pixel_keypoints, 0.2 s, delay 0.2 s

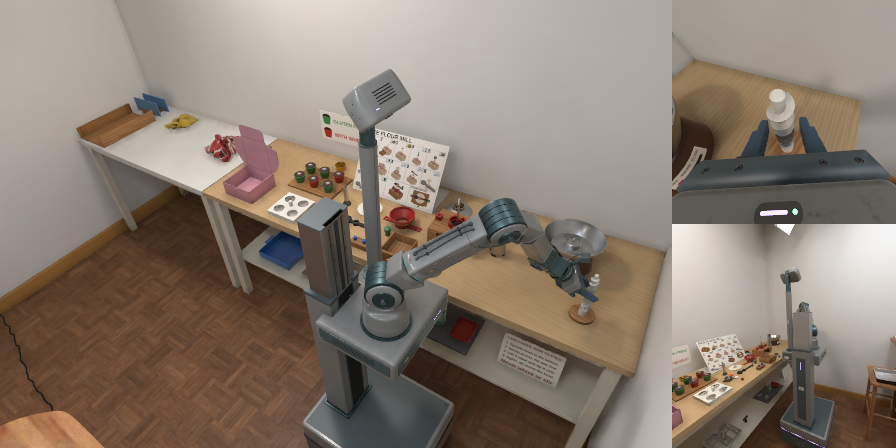R 816 218 1448, 81 52 25, -18 65 -74, 43. Base. Camera 2069, -10 -76 -64

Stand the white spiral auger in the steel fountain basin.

R727570498752592490754605505 B500500500
